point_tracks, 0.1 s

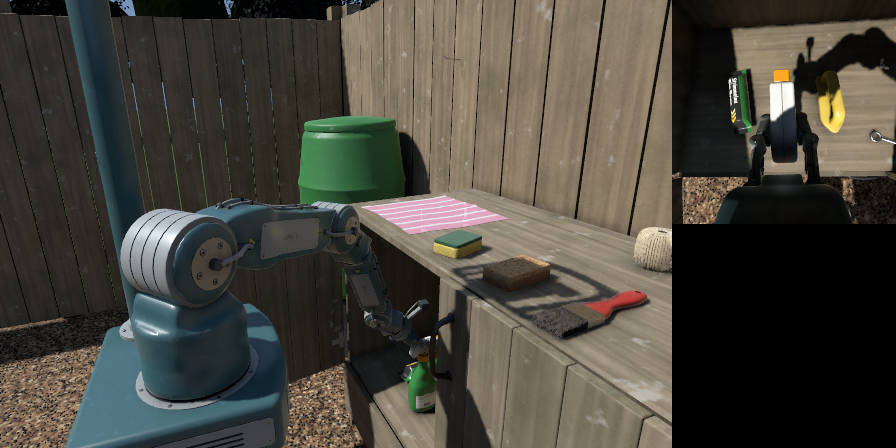R 251 346 1202, 70 57 44, 34 27 -90, 24. Base. Camera 1205, -4 -95 -30
0: (396.5, 325.3, 1.150)
1: (419.2, 340.9, 1.222)
2: (427.3, 349.0, 1.183)
base: (0.000, 0.000, 0.000)

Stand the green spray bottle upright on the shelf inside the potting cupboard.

0: (396.4, 326.5, 1.151)
1: (421.1, 344.1, 1.213)
2: (425.0, 348.1, 1.194)
